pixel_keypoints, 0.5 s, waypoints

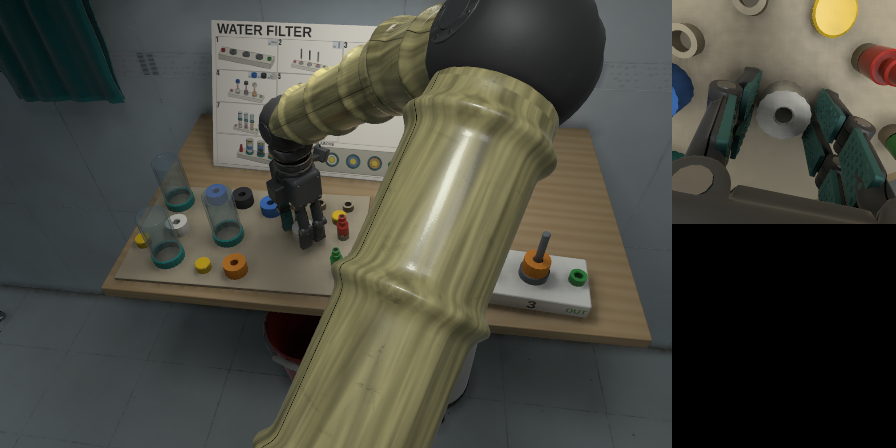R -61 6 964, 6 69 72, 59 55 -58, 48. Base. Camera 722, -6 -70 -72

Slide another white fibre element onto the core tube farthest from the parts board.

R460413478458476477476502483 B500500500
